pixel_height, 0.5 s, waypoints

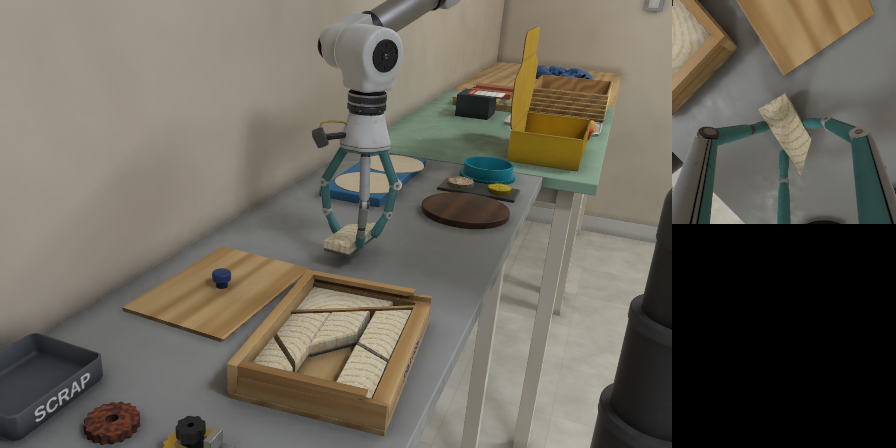R 55 414 989, 0 100 0, -2 0 100, 54, tips 0 -31 199, 34 19 200, -26 15 200. Base. Camera 463, 2 37 93, 100 -4 0

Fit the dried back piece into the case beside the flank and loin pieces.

R346267080500488499485t500505499i485490496m507500499
